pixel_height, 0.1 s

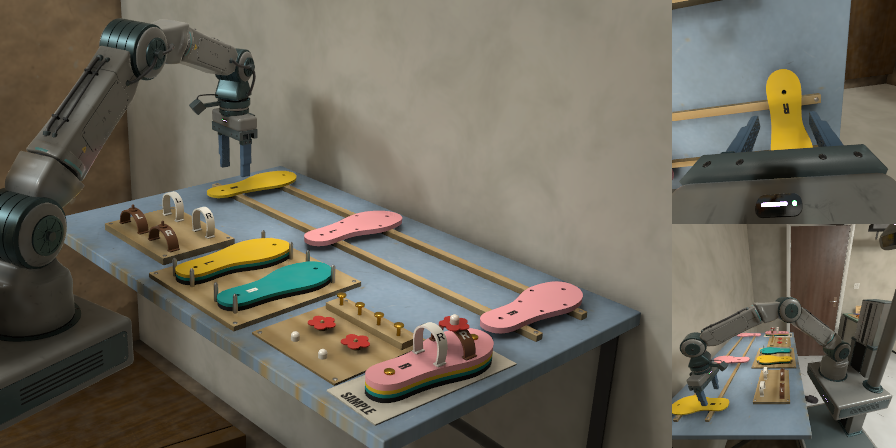R -204 650 1979, 0 100 -1, -62 1 78, 71. Base. Camera 719, 1 37 93, 100 -3 0

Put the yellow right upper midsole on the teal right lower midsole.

R234168060501500500500 B500500500
